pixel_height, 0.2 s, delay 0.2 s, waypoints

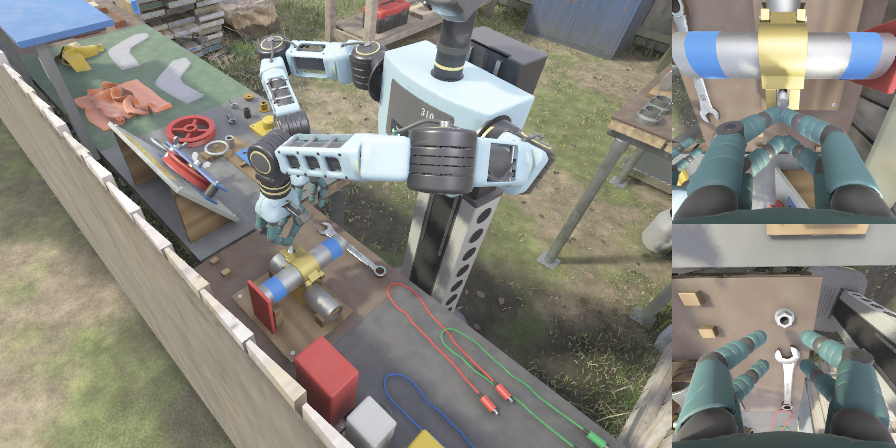R -55 750 800, 14 98 -15, 72 0 69, 34, tips 19 -25 131, 19 25 131, -19 26 131, -19 -25 131. L -104 662 605, -1 100 0, -72 0 -69, 0, tips 18 1 128, 19 -8 131, -19 -5 130, -19 5 130. Base. Camera 809, 2 72 70, 100 -2 0

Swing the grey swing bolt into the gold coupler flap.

R308204059501502500501t500500500i500500500m500499500r500500500 L279235148500500499500t501486491i500529481m500527481r500472480 B500500500
